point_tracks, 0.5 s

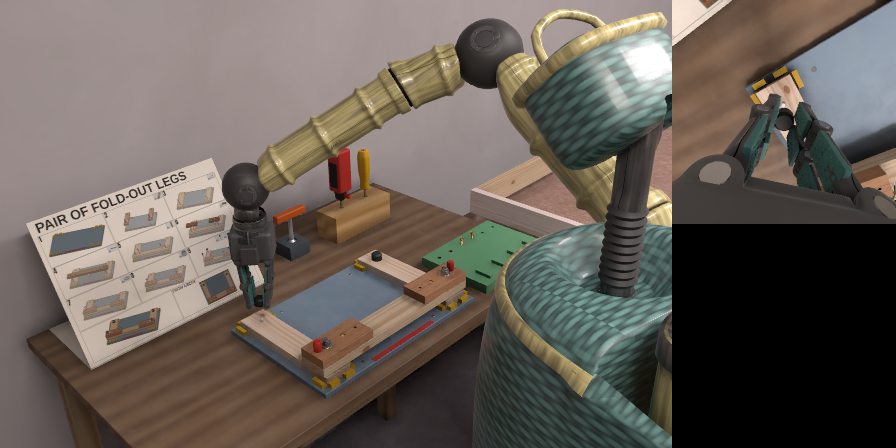R -150 137 1421, 5 88 46, 100 -3 -7, 20. Camera 862, -5 -89 -46
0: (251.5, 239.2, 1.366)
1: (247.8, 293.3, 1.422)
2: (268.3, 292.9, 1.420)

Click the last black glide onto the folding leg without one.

0: (251.9, 243.0, 1.370)
1: (251.1, 296.6, 1.427)
2: (265.9, 296.4, 1.425)
